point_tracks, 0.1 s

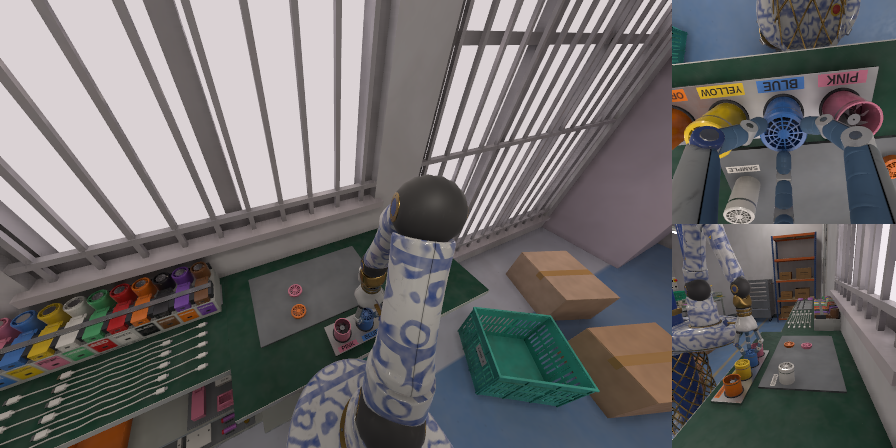R 103 302 763, 0 77 63, -98 -13 15, 42, tips 0 -29 146, 26 14 146, -25 14 146. Base. Camera 1550, 0 -77 -63
0: (368.8, 291.0, 0.687)
1: (374.5, 313.3, 0.758)
2: (356.3, 309.9, 0.767)
3: (0.000, -0.029, 0.146)
4: (0.026, 0.014, 0.146)
5: (-0.025, 0.014, 0.146)
base: (0.000, 0.000, 0.000)

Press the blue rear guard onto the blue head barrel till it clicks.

0: (368.7, 293.3, 0.693)
1: (372.3, 314.8, 0.765)
2: (358.5, 312.3, 0.773)
3: (0.000, -0.025, 0.145)
4: (0.020, 0.012, 0.144)
5: (-0.019, 0.011, 0.145)
